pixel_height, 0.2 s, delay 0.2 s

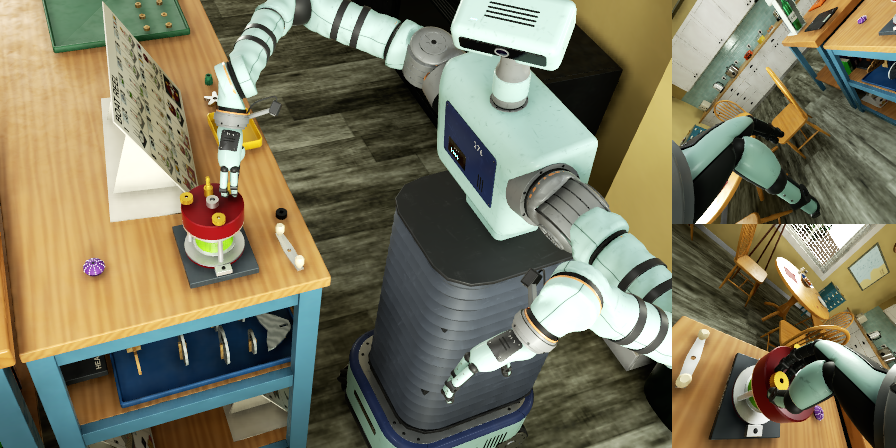R -122 1031 1061, -1 100 1, -13 1 -99, 21, tips 14 27 103, 21 59 105, 5 61 105. L 278 939 585, 0 100 0, 92 0 39, 81, tips 13 10 103, 18 -89 104, 3 -90 105. Base. Camera 1188, 6 73 68, 100 -8 0

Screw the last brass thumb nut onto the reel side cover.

R231184157499402499492t500507498i499494499m501494498 L477381248 B500500500
